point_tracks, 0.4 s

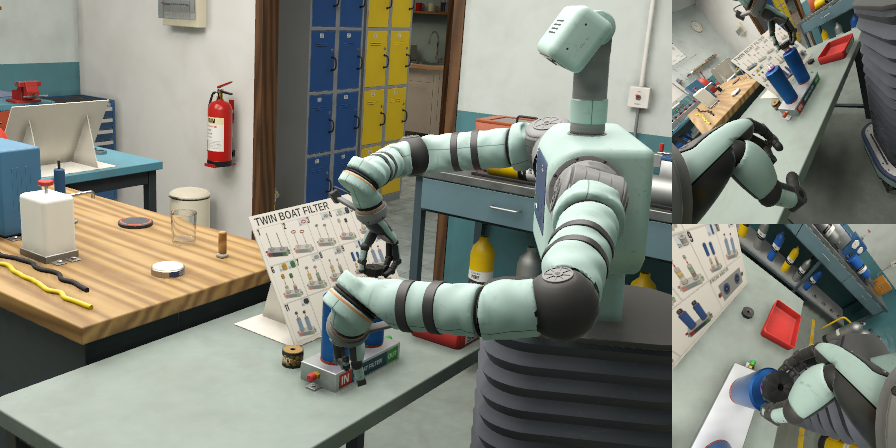R 77 93 1680, -26 96 12, 82 16 54, 41, tips 12 12 104, 18 66 105, 4 66 105. L 26 245 1309, 13 94 33, 36 27 -89, 21, tips 14 -16 90, 14 -63 92, 5 -36 62. Base. Camera 722, 4 -97 -26
0: (388.7, 212.1, 1.665)
1: (360.8, 266.5, 1.663)
2: (384.6, 270.3, 1.696)
3: (0.012, 0.012, 0.104)
4: (0.018, 0.066, 0.105)
5: (0.004, 0.066, 0.105)
10: (341.9, 308.9, 1.270)
11: (356.2, 382.5, 1.291)
12: (346.5, 371.3, 1.327)
13: (0.014, -0.016, 0.090)
14: (0.014, -0.063, 0.092)
15: (0.005, -0.036, 0.062)
base: (0.000, 0.000, 0.000)

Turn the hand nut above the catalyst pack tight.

0: (390.8, 213.9, 1.654)
1: (363.8, 266.6, 1.675)
2: (381.2, 271.0, 1.684)
3: (0.015, 0.039, 0.098)
4: (0.017, 0.049, 0.102)
5: (0.004, 0.058, 0.103)
10: (341.9, 309.0, 1.269)
11: (356.2, 382.6, 1.290)
12: (346.4, 371.5, 1.327)
14: (0.014, -0.063, 0.091)
